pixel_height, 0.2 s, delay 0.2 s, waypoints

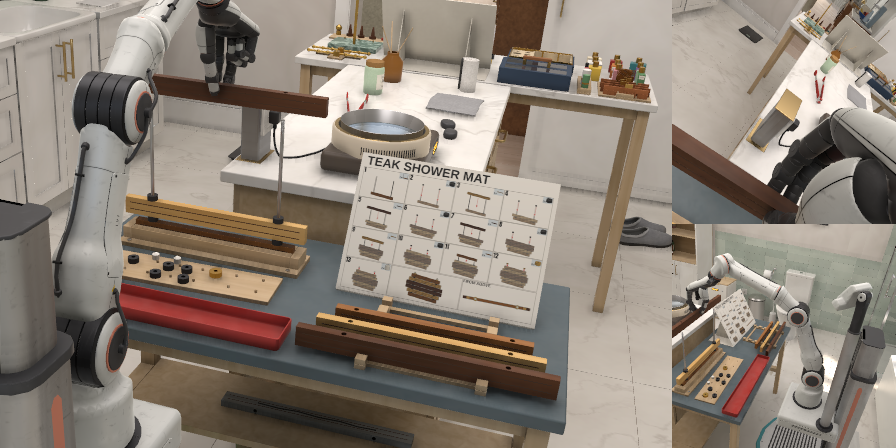R -214 465 1713, 1 100 -1, 26 0 97, 12, tips 21 50 176, 34 83 178, 10 84 178, -14 61 79, -31 59 72. Base. Camera 856, 3 41 91, 100 -7 0

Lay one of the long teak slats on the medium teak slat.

R216088383501500501489t505534486i497482493m498483492r500500500l501499501 B500500500
